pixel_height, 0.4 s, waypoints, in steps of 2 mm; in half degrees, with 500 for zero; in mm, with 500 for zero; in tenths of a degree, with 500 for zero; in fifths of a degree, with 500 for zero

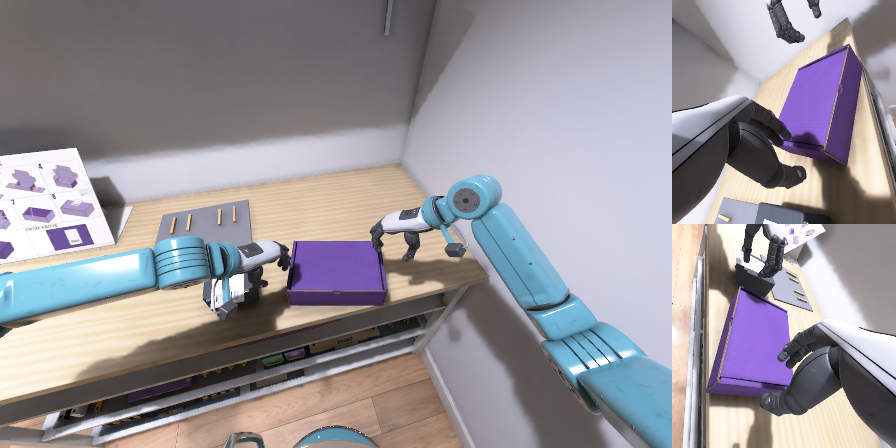R 132 461 359, 0 100 0, -88 0 47, 50, tips 15 14 124, 21 79 125, 4 80 125. L -143 490 315, 3 99 15, -66 14 -73, 41, tips 15 -19 125, 21 -74 125, 4 -74 125. Base. Head 0 46. Camera 1428, 0 72 70, 100 0 0

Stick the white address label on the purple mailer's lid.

R392250483500500500499t500500500i500501500m500501500 L262283464525477492488t500493499i500507499m500505500 B500500500
